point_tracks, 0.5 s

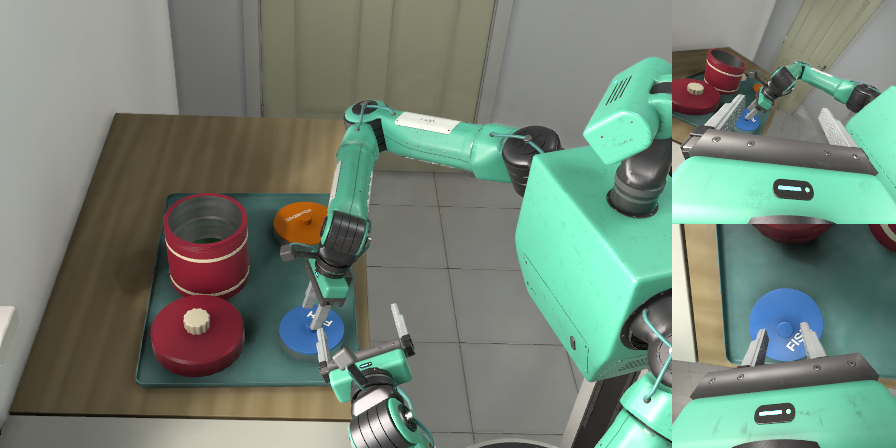R -46 176 1636, -29 77 57, -29 -64 71, 48. L 36 156 1277, -13 -59 80, 94 -33 -9, 110. Base. Camera 2169, 4 -75 -66
0: (329.6, 267.4, 1.568)
1: (316.7, 324.8, 1.612)
2: (307.2, 300.0, 1.660)
10: (371.2, 382.1, 1.181)
11: (398.5, 310.9, 1.271)
12: (318.9, 337.6, 1.282)
base: (0.000, 0.000, 0.000)

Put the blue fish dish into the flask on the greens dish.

0: (329.3, 271.7, 1.576)
1: (316.2, 327.9, 1.621)
2: (307.3, 305.0, 1.666)
10: (371.2, 382.2, 1.181)
11: (398.5, 310.9, 1.271)
12: (318.9, 337.7, 1.282)
